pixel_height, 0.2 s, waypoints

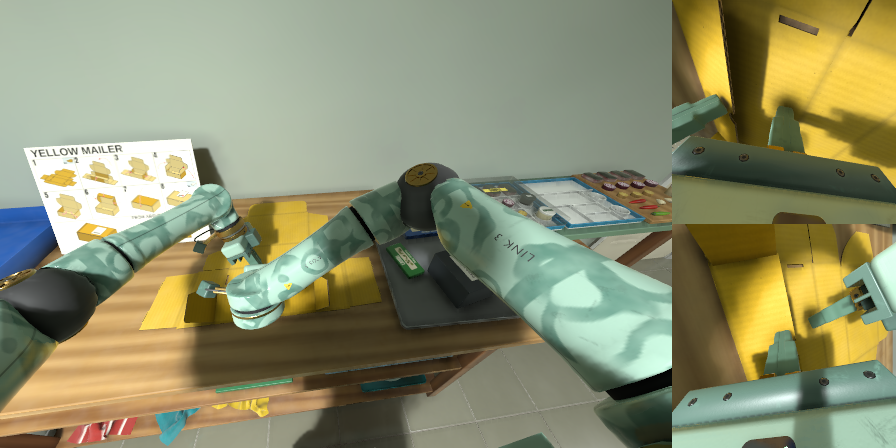R -187 480 286, -31 80 51, -10 -57 82, 0. L -205 500 367, 35 92 -18, -13 24 96, 0. Base. Head -13 42. Camera 517, 0 67 74, 100 0 0

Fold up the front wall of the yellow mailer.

R258293025499500500501 L260270010499500500501 B500500500
